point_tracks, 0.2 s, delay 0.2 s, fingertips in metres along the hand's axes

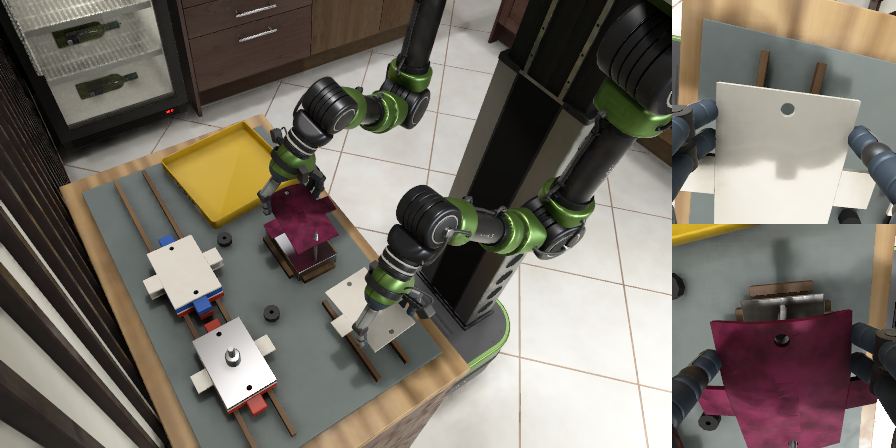R -92 -52 1032, -10 55 83, 83 -41 38, 89, tips 0 -53 146, 12 52 146, -12 53 147. L 87 174 891, 1 68 74, -76 48 -43, 90, tips 0 54 145, 12 -53 147, -12 -54 147. Base. Camera 1783, 6 -60 -80
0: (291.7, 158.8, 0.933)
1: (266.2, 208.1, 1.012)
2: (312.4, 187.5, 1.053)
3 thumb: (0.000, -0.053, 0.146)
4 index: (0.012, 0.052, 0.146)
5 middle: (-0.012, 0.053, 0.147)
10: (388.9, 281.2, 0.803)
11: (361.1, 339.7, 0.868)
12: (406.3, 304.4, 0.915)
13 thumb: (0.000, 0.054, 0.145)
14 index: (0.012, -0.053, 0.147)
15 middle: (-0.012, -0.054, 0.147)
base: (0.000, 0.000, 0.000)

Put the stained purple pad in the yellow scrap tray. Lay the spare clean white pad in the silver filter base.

0: (281.9, 125.0, 0.896)
1: (259.6, 175.6, 0.981)
2: (302.0, 160.6, 1.012)
3 thumb: (0.000, -0.039, 0.146)
4 index: (0.012, 0.040, 0.147)
5 middle: (-0.012, 0.040, 0.147)
10: (371.0, 242.5, 0.797)
11: (348.4, 302.1, 0.865)
12: (388.1, 272.4, 0.906)
13 thumb: (0.000, 0.039, 0.146)
14 index: (0.012, -0.040, 0.147)
15 middle: (-0.012, -0.041, 0.147)
